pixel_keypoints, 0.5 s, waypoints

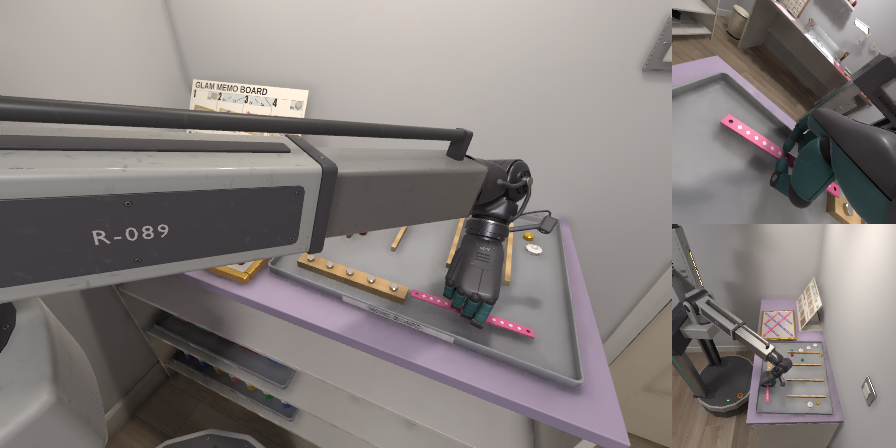R 232 155 526, 0 81 59, -41 54 -73, 0, tips 18 35 104, 19 59 104, 7 33 75, -8 29 69, -18 31 61. Base. Camera 458, -1 -81 -58

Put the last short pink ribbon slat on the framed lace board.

R658522455636598466636615456t500502498i500497498m500500501r500500499l502500501 B500500500
